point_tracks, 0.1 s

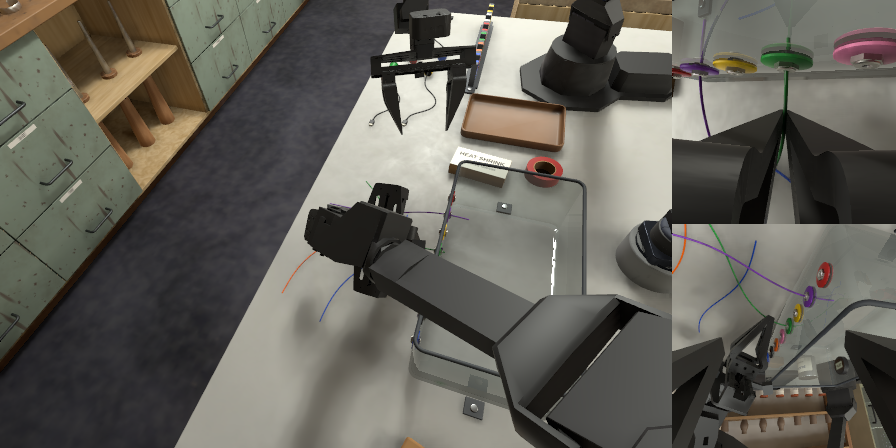R 135 -152 617, 9 98 19, 99 -7 -9, 66. L 118 33 613, 61 13 78, -20 98 0, 1. Camera 561, -8 -61 -79
0: (419.3, 40.2, 0.594)
1: (394.8, 126.4, 0.620)
2: (451.8, 121.1, 0.613)
10: (369.8, 237.3, 0.519)
11: (411.3, 251.9, 0.613)
12: (414.1, 238.2, 0.613)

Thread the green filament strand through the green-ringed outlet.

0: (419.3, 40.2, 0.594)
1: (394.9, 126.4, 0.621)
2: (451.9, 121.1, 0.613)
10: (374.0, 238.6, 0.515)
11: (414.6, 252.4, 0.610)
12: (417.5, 238.9, 0.610)
